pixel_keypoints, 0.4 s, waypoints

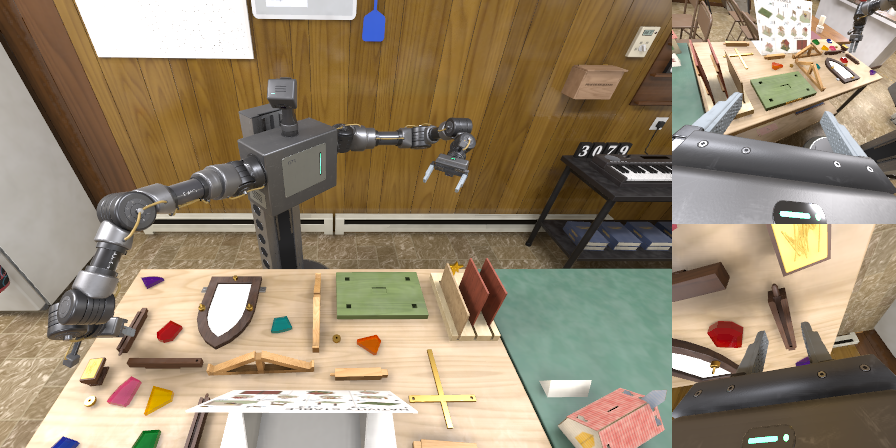R -628 318 913, -3 45 89, -100 1 -3, 47. L 387 -149 1150, -52 77 -36, -83 -36 44, 110. Base. Camera 882, 1 -79 -62

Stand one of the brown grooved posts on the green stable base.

R260651506296661505277662506 L616404500 B500500500
